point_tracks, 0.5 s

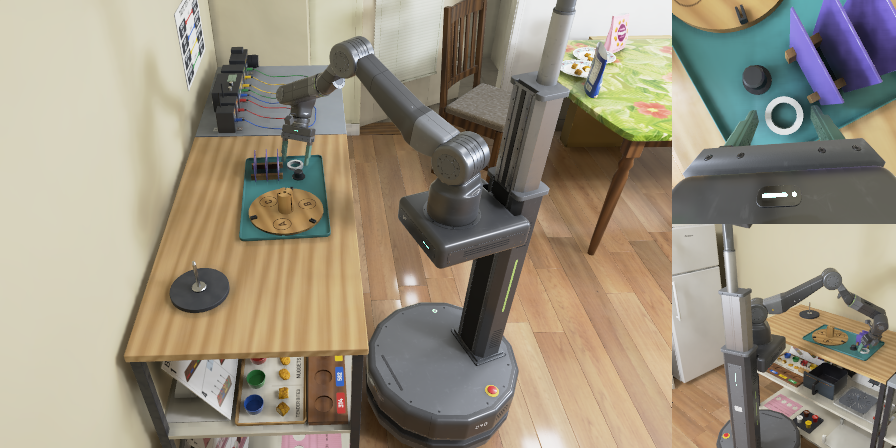R -147 -230 1972, -14 96 25, -94 -21 26, 76. Base. Camera 1089, 0 -78 -63
0: (298.3, 125.7, 1.942)
1: (306.5, 161.5, 1.960)
2: (281.9, 156.7, 1.985)
base: (0.000, 0.000, 0.000)

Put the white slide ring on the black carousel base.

0: (298.5, 127.9, 1.948)
1: (302.7, 162.9, 1.969)
2: (286.0, 159.6, 1.986)
